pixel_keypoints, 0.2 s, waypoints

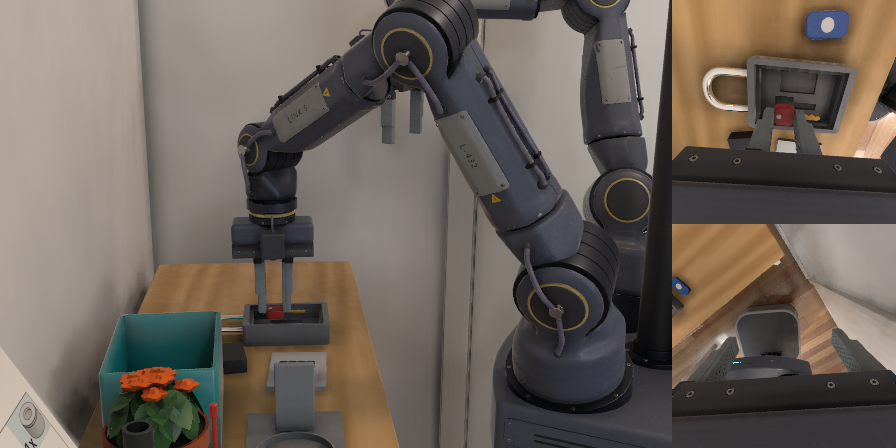R 113 -158 1446, 0 97 26, 45 -24 86, 110. L -87 111 1199, 1 97 26, 100 -2 6, 23. Base. Camera 476, 0 -96 -26

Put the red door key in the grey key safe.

R566254500 L436509504445631503431631504 B500500500
